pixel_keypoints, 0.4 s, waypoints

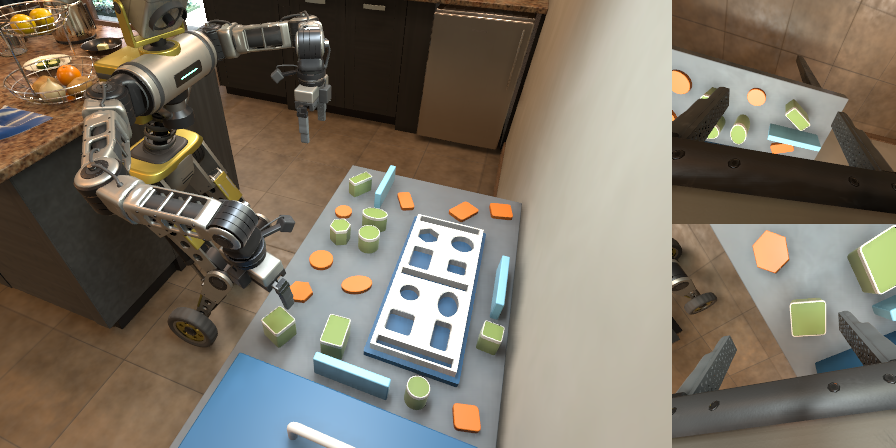R -139 123 802, 10 58 81, 80 44 -42, 110. L -58 -254 1066, 0 74 68, 32 -64 70, 110. Base. Camera 767, 0 -74 -68

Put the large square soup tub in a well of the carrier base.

R429529483416568474460624456 L475287500
